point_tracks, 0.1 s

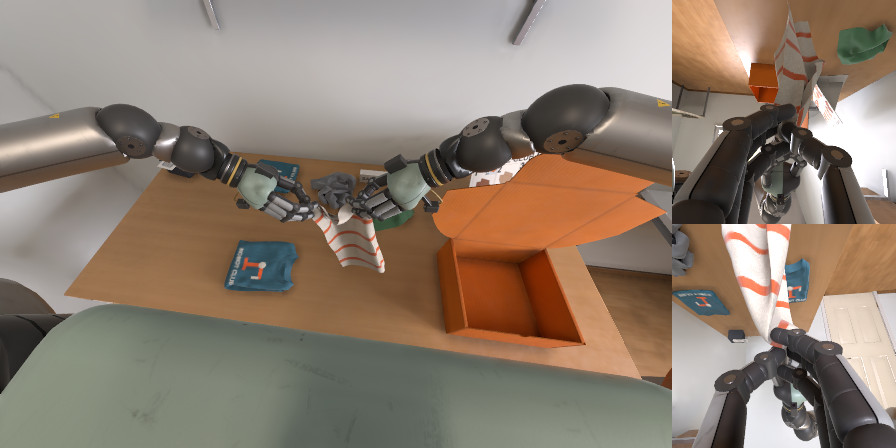R 50 -41 472, -71 31 63, -11 83 -54, 0, tips 0 -7 146, 23 -4 145, 0 10 149, -23 -3 145. L -63 -34 494, 79 40 46, 12 -84 53, 0, tips 0 6 145, 23 3 144, 0 -11 150, -23 3 145. Base. Head 7 57. Camera 1565, 0 -54 -84
0: (411.2, 178.6, 0.396)
1: (358.9, 199.9, 0.477)
2: (358.3, 207.3, 0.467)
3: (0.000, -0.007, 0.146)
4: (0.023, -0.004, 0.145)
5: (0.000, 0.010, 0.149)
6: (-0.023, -0.003, 0.145)
10: (254.1, 180.9, 0.439)
11: (307.1, 203.8, 0.499)
12: (305.4, 211.1, 0.489)
13: (0.000, 0.006, 0.145)
14: (0.023, 0.003, 0.144)
15: (0.000, -0.011, 0.150)
16: (-0.023, 0.003, 0.145)
base: (0.000, 0.000, 0.000)
head: (0.129, 0.999)

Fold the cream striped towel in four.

0: (409.9, 183.6, 0.404)
1: (357.4, 202.6, 0.483)
2: (356.8, 210.1, 0.472)
3: (0.000, 0.004, 0.140)
4: (0.023, -0.005, 0.144)
5: (0.000, -0.003, 0.144)
10: (248.6, 164.4, 0.406)
11: (303.7, 193.2, 0.472)
12: (301.8, 200.6, 0.462)
13: (0.000, -0.005, 0.140)
14: (0.023, 0.002, 0.144)
15: (0.000, 0.002, 0.145)
head: (0.130, 0.998)
